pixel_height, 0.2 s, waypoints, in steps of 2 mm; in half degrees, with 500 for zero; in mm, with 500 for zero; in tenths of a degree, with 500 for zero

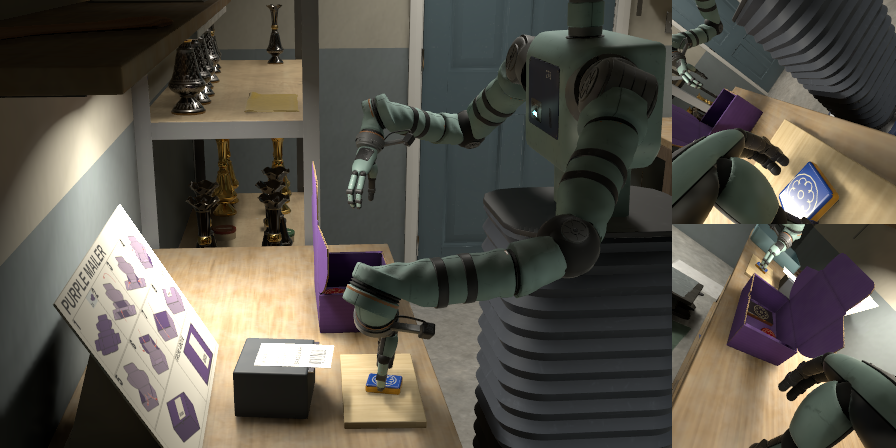R 61 512 1800, 0 100 0, -47 0 -88, 55, tips 13 5 105, 18 73 105, 3 73 105. L 72 615 1182, -5 100 2, -16 1 -99, 58, tips 13 -4 104, 18 -75 105, 3 -75 106. Base. Camera 1452, 0 30 95, 100 0 0

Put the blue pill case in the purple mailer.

R363199470500500500501t500500500i500500500m500501500 L383378413499500500499t499499500i500499500m500500500 B500500500
